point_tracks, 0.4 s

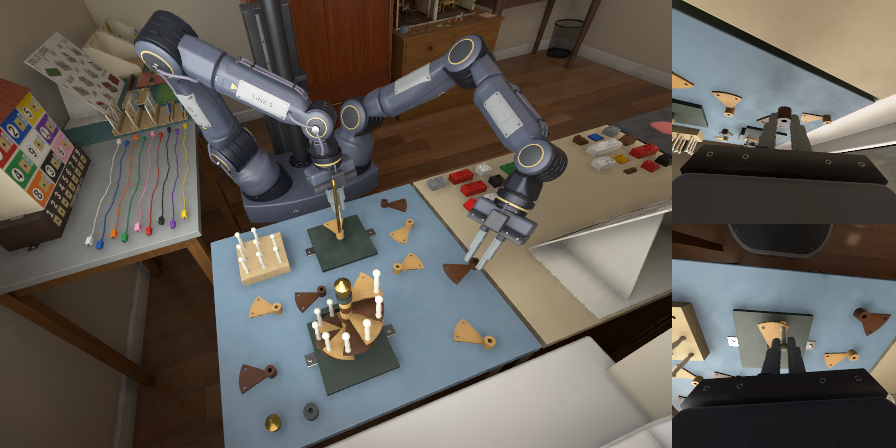R 5 -46 792, 18 77 62, 87 -41 26, 9. L 292 75 654, -38 86 34, 65 51 -56, 18. Base. Camera 1363, -9 -68 -72
0: (327.8, 163.1, 0.718)
1: (332.1, 207.3, 0.788)
2: (342.2, 202.7, 0.796)
10: (507.3, 208.8, 0.613)
11: (482.8, 264.2, 0.643)
12: (466.6, 253.9, 0.664)
base: (0.000, 0.000, 0.000)

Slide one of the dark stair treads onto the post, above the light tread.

0: (327.8, 163.3, 0.719)
1: (329.6, 208.6, 0.787)
2: (344.5, 201.8, 0.798)
10: (507.6, 209.0, 0.612)
11: (479.2, 262.0, 0.648)
12: (470.5, 256.5, 0.659)
